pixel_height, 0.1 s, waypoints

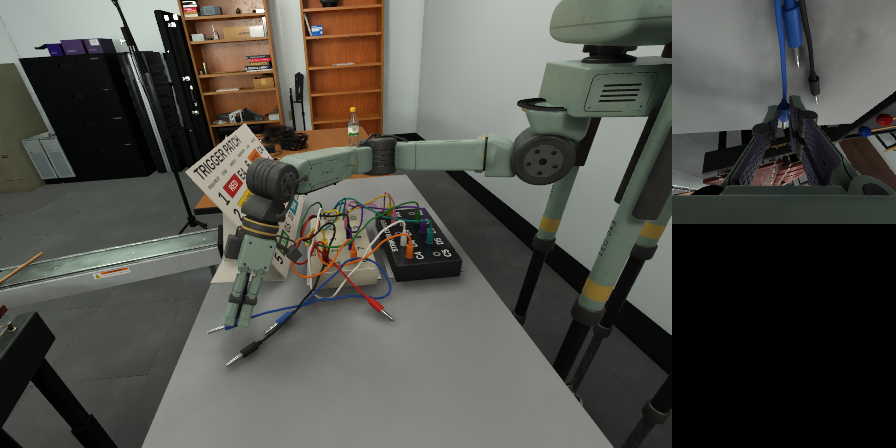R -201 402 409, -33 85 -41, 39 -27 -88, 13. Base. Camera 447, -3 49 87, 100 6 0

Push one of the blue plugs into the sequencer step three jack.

R215318063500500501487 B499500500
